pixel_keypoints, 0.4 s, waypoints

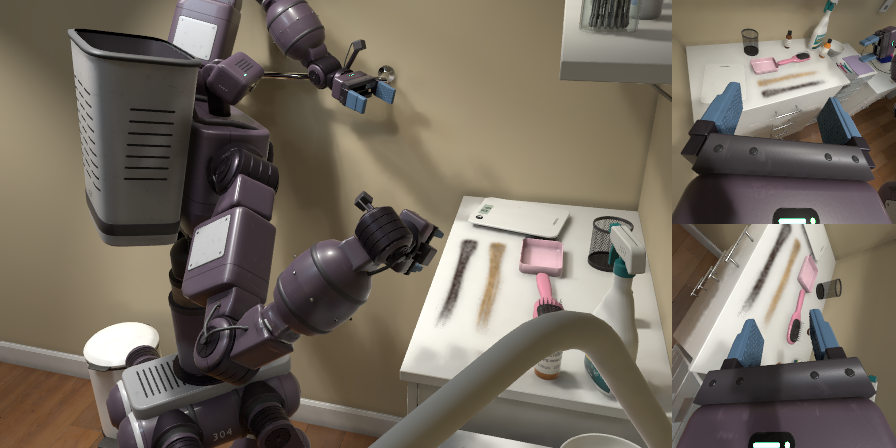R 150 40 1169, 45 13 88, 52 -85 -13, 58. L 95 -297 1595, 70 50 -51, -69 33 -64, 94. Camera 741, -3 -90 -43

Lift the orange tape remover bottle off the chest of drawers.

R603523475618598453627534486 L508294496526337500558322500
